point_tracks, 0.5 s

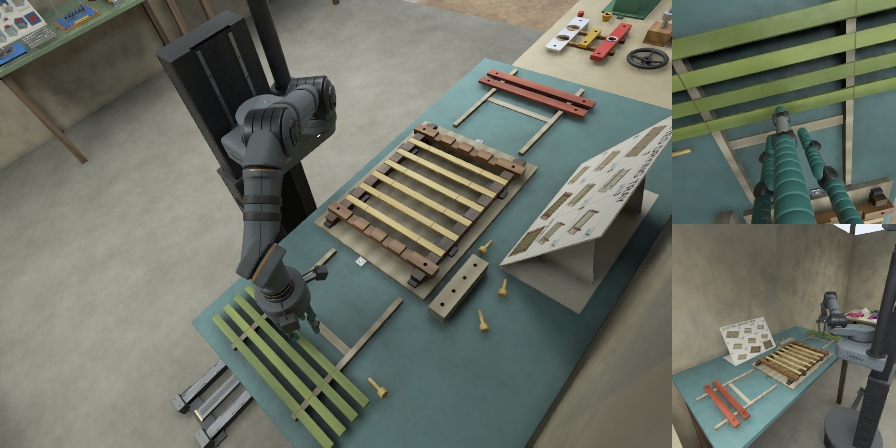R -74 239 904, 18 59 79, -95 -10 29, 42. Base. Camera 869, -18 -60 -78
0: (288.8, 303.7, 0.810)
1: (315.5, 327.9, 0.895)
2: (290.8, 323.3, 0.913)
base: (0.000, 0.000, 0.000)

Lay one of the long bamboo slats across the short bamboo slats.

0: (290.6, 305.5, 0.820)
1: (316.9, 330.0, 0.905)
2: (292.5, 325.3, 0.923)
